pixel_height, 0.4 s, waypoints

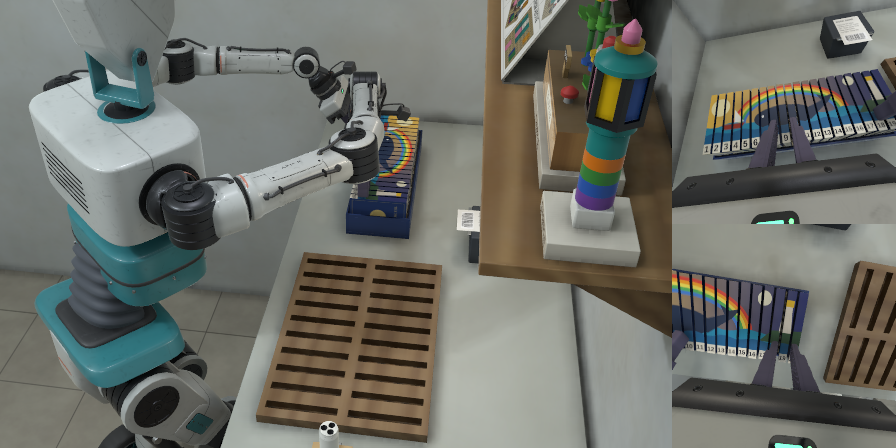R 50 1079 1505, 0 100 -1, -16 -1 -99, 23. L 76 1073 1693, 61 79 -9, -16 1 -99, 23. Base. Camera 1191, -1 62 79, 100 1 0

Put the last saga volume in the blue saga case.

R364182128500500500500 L371135133 B500500500
